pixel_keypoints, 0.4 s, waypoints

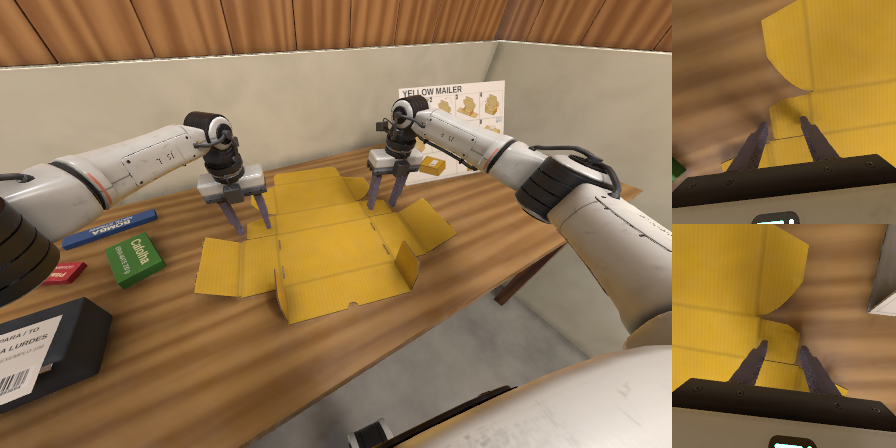R 136 -62 669, -9 69 72, 96 -14 25, 60. L -218 6 594, 3 66 75, 96 -23 16, 60. Base. Head -19 43. Camera 430, 0 -73 -68

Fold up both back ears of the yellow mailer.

R554420507532473507555468506 L402455511434499510403510510 B500500500
